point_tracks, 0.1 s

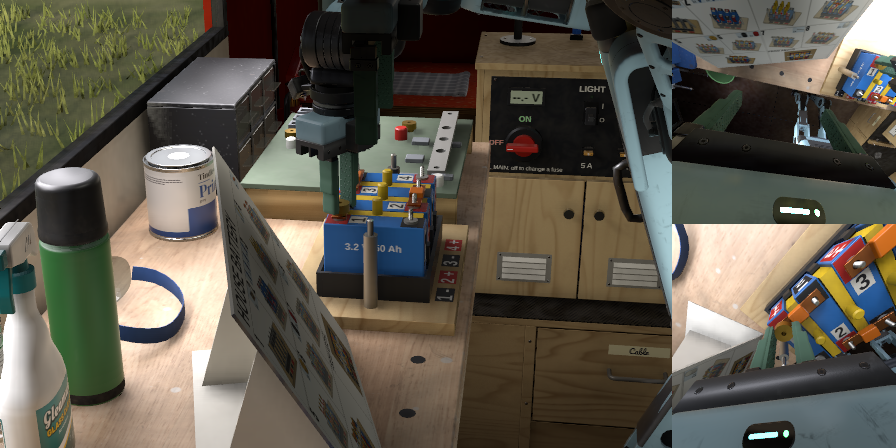R 5 -30 1423, 2 92 38, 65 -30 70, 23. L 39 -110 1102, 2 92 39, 17 -38 91, 110. Base. Camera 669, -2 -92 -39
0: (337.4, 109.5, 1.377)
1: (327.8, 204.3, 1.408)
2: (349.6, 194.6, 1.438)
10: (373.6, -8.7, 1.056)
11: (382.7, 94.0, 1.161)
12: (364.7, 132.4, 1.043)
base: (0.000, 0.000, 0.000)

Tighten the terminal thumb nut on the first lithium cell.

0: (337.4, 109.4, 1.377)
1: (333.0, 201.3, 1.416)
2: (344.5, 197.3, 1.429)
10: (373.7, -9.0, 1.056)
11: (382.8, 93.8, 1.161)
12: (364.8, 132.1, 1.043)
